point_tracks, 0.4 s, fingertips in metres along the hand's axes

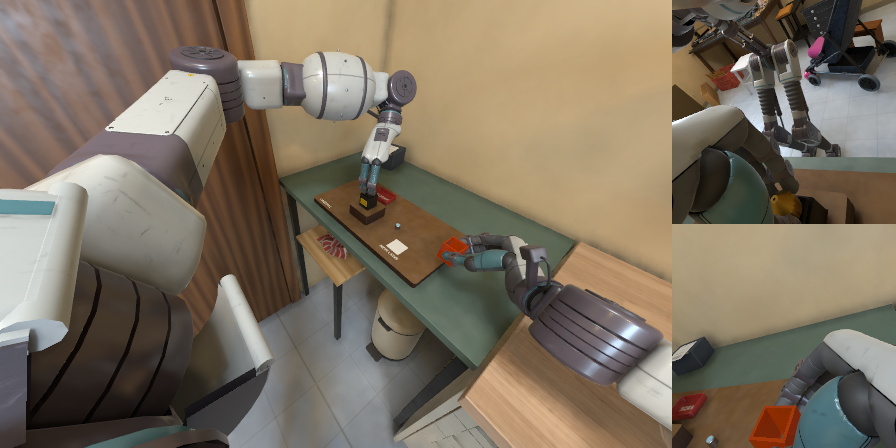R 277 60 507, -48 -1 88, 81 -39 44, 34, tips 22 29 153, 29 83 154, 6 83 155. L 102 -116 668, -1 75 66, 30 -63 72, 20, tips 21 -37 153, 34 -77 155, 9 -78 155. Base. Camera 474, 0 -75 -66
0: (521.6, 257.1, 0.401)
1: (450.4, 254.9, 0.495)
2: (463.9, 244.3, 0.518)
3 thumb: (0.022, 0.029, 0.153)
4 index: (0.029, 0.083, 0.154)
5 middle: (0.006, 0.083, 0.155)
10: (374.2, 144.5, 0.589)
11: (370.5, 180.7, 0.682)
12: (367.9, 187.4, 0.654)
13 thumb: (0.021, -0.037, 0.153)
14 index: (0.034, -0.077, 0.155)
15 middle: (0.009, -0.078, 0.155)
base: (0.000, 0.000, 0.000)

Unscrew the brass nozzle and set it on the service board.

0: (521.7, 256.8, 0.401)
1: (452.3, 253.2, 0.498)
2: (462.2, 245.5, 0.515)
3 thumb: (0.026, 0.058, 0.145)
4 index: (0.029, 0.065, 0.149)
5 middle: (0.007, 0.073, 0.151)
10: (373.8, 144.0, 0.588)
11: (366.8, 181.8, 0.675)
12: (371.4, 185.6, 0.659)
13 thumb: (0.024, -0.066, 0.143)
14 index: (0.032, -0.063, 0.150)
15 middle: (0.008, -0.063, 0.149)
